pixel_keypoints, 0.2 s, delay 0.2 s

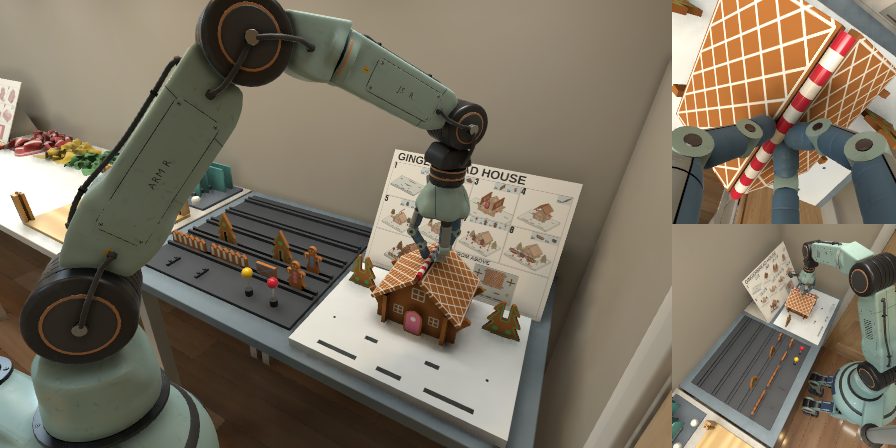R 189 58 734, -1 88 47, 87 24 -43, 5, tips 0 -15 146, 6 6 143, -6 5 143. Base. Camera 573, 1 -87 -49

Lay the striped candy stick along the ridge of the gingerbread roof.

R604448494577527506612541483t500485501i521510504m480510504 B500500500
